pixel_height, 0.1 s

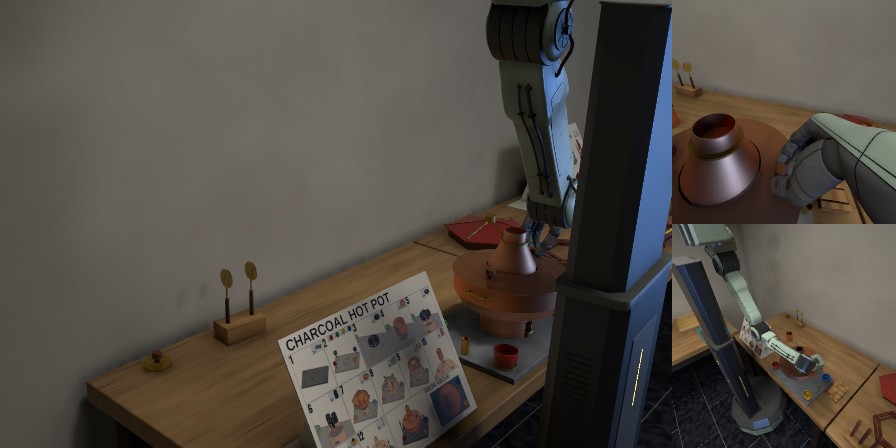R 507 674 1733, -32 91 -25, -58 2 81, 16, tips 20 39 149, 27 78 151, 5 70 149, -16 66 144. Base. Camera 872, 1 34 94, 100 -2 0

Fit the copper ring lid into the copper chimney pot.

R533247199500500500518t500491500i500509499m501515501r500517501
